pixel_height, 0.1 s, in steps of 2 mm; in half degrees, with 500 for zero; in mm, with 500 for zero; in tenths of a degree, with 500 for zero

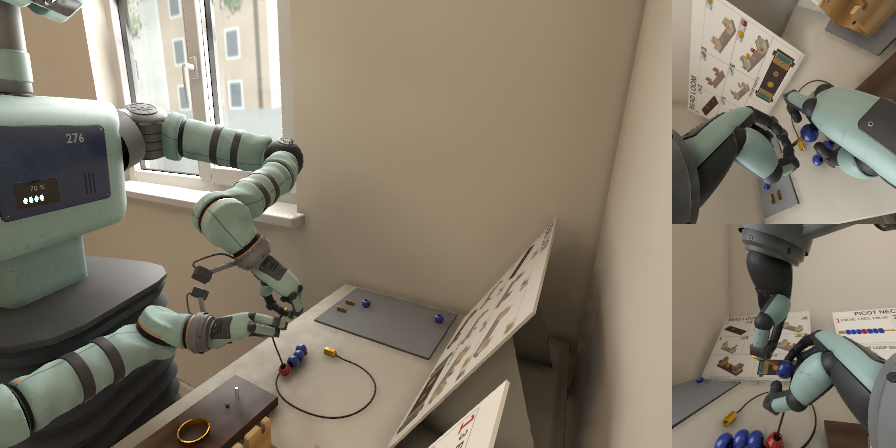R -95 346 563, 82 41 40, 57 -54 -62, 19, tips 14 17 90, 14 61 91, 6 37 62. L -90 328 589, 3 93 35, -94 -10 33, 0, tips 17 -31 90, 18 -42 92, 5 -38 53. Base. Camera 1242, 0 27 96, 100 0 0

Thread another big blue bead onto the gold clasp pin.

R281329448500500500501t500500500i500501500m500500500 L285312457t501494497i500506496m500500500 B500500500
